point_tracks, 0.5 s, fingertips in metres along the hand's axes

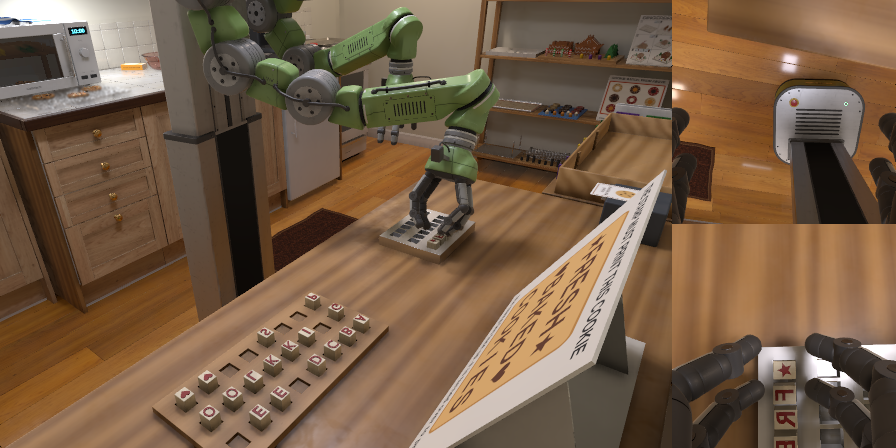R 188 2 901, -27 96 7, -80 -26 54, 29, tips 18 -23 147, 18 23 147, -18 23 147, -18 -23 147. L 164 -245 1253, 2 89 46, -46 41 -78, 126, tips 18 74 147, 18 -74 147, -18 -74 147, -18 74 147. Base. Camera 486, -2 -89 -46
0: (451.8, 162.7, 0.893)
1: (446.0, 227.5, 0.888)
2: (422.2, 220.6, 0.915)
3 thumb: (0.018, -0.023, 0.147)
4 index: (0.018, 0.023, 0.147)
5 middle: (-0.018, 0.023, 0.147)
6 ring: (-0.018, -0.023, 0.147)
10: (399.1, 83.9, 1.198)
11: (386.5, 137.9, 1.196)
12: (406.6, 123.6, 1.310)
13 thumb: (0.018, 0.074, 0.147)
14 index: (0.018, -0.074, 0.147)
15 middle: (-0.018, -0.074, 0.147)
16 ring: (-0.018, 0.074, 0.147)
base: (0.000, 0.000, 0.000)

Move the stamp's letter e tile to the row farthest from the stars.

0: (466.5, 151.6, 0.938)
1: (462.9, 213.7, 0.931)
2: (436.0, 206.5, 0.962)
3 thumb: (0.018, -0.027, 0.147)
4 index: (0.018, 0.027, 0.147)
5 middle: (-0.018, 0.027, 0.147)
6 ring: (-0.018, -0.027, 0.147)
10: (399.3, 84.0, 1.198)
11: (386.7, 138.0, 1.196)
12: (406.8, 123.6, 1.311)
